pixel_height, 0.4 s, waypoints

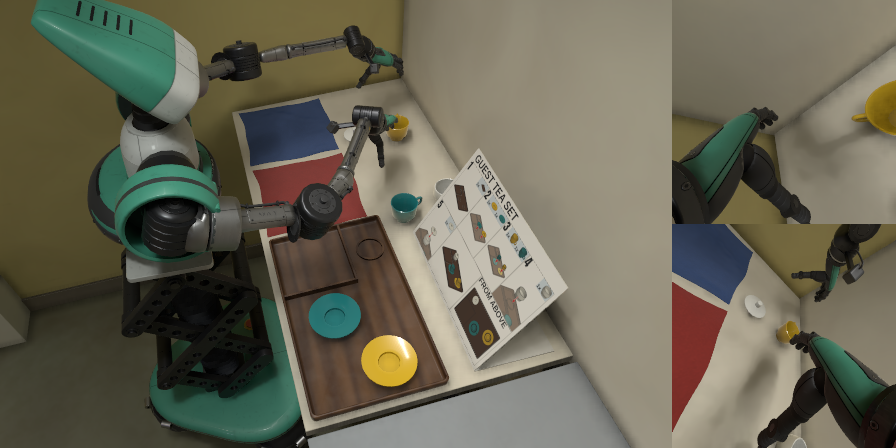R 80 1021 1186, 26 97 -1, 9 -1 100, 96, tips 15 -28 114, 21 122 114, 4 122 115, -12 123 111, -29 119 91. L 89 1027 1523, -11 97 23, -90 0 -43, 96, tips 15 29 113, 21 -122 113, 4 -122 115, -13 -123 111, -29 -119 90. Base. Camera 1142, -4 75 66, 100 5 0

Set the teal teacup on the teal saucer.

R382147121500500500500t501499499m500500500r500500500l500500500 L379080116500500500500t500500500i500500500m500500500r500500500l500500501 B499434500
